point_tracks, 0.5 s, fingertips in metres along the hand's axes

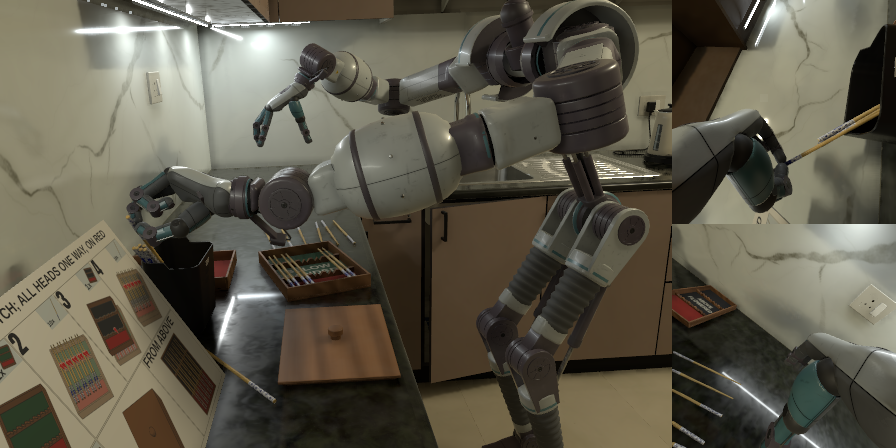R -155 -253 1686, 4 96 28, -98 9 -16, 119, tips 21 -14 152, 30 130 154, 6 130 154. L -316 5 874, -82 52 -21, 56 71 -43, 0, tips 24 -47 133, 27 -68 136, 9 -55 81. Base. Camera 1284, -4 -96 -28
0: (280.6, 97.6, 1.653)
1: (306.2, 137.1, 1.697)
2: (259.8, 140.0, 1.675)
3 thumb: (0.021, -0.014, 0.152)
4 index: (0.030, 0.130, 0.154)
5 middle: (0.006, 0.130, 0.154)
10: (198.7, 186.4, 0.899)
11: (133.5, 230.6, 0.869)
12: (128.3, 221.4, 0.878)
13 thumb: (0.024, -0.047, 0.133)
14 index: (0.027, -0.068, 0.136)
15 middle: (0.009, -0.055, 0.081)
base: (0.000, 0.000, 0.000)

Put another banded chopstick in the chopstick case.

0: (280.5, 97.6, 1.653)
1: (306.2, 137.2, 1.697)
2: (259.8, 140.1, 1.675)
5 middle: (0.006, 0.130, 0.155)
10: (196.4, 182.2, 0.891)
11: (131.0, 227.3, 0.860)
12: (125.4, 217.9, 0.869)
13 thumb: (0.024, -0.051, 0.131)
14 index: (0.028, -0.065, 0.134)
